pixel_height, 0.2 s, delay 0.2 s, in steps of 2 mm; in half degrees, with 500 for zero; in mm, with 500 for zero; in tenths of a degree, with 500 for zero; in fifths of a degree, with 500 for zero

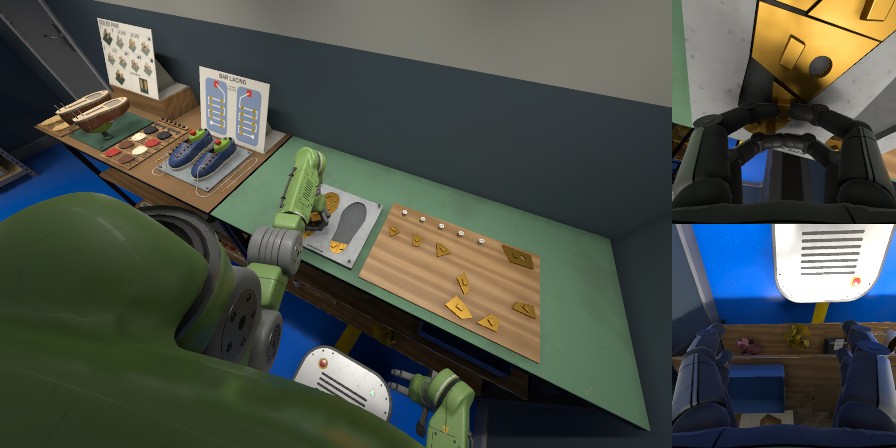R 240 847 -18, 0 100 0, -89 0 46, 126, tips 18 -74 147, 18 74 147, -18 74 147, -18 -74 147. L -83 684 469, -2 96 -27, 100 1 -3, 7, tips 18 11 130, 18 -12 130, -18 -5 129, -18 5 129. Base. Head 27 54. Camera 1533, 0 81 58, 100 0 0

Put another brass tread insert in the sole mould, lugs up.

R415391343i500500500m500500500r500500500 L313228423500500500493t500489493i500516490m500514491r500485490 B500500500
